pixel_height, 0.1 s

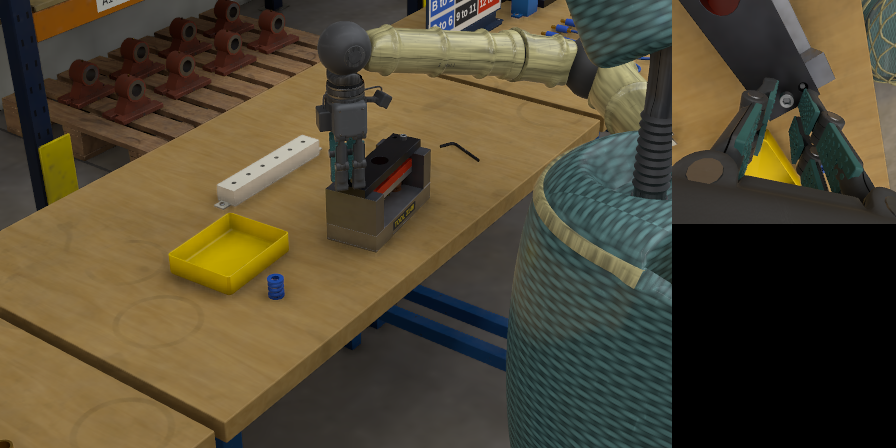R -4 912 1696, 0 100 -1, 22 -1 -98, 24. Base. Camera 1051, -1 51 86, 100 3 0

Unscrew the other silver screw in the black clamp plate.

R349162155500547500500 B500500500
